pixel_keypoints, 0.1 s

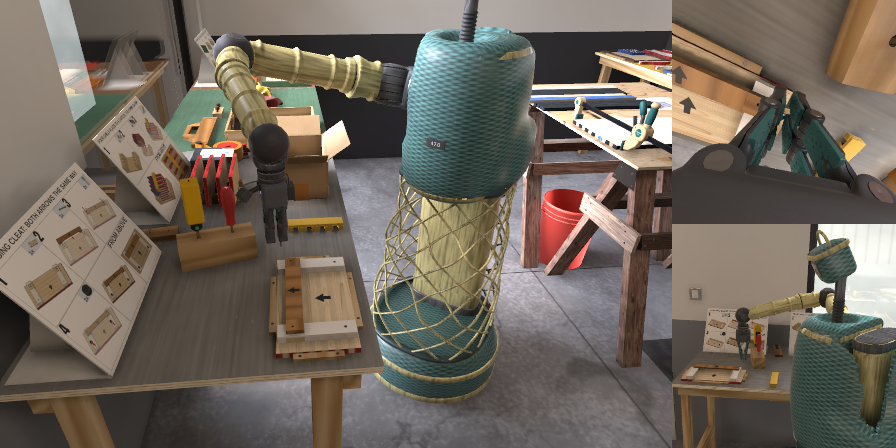R -145 23 1125, 0 86 52, -26 -50 83, 8. Base. Camera 695, 0 -86 -51

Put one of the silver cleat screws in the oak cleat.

R438460485443530487441523482 B500500500
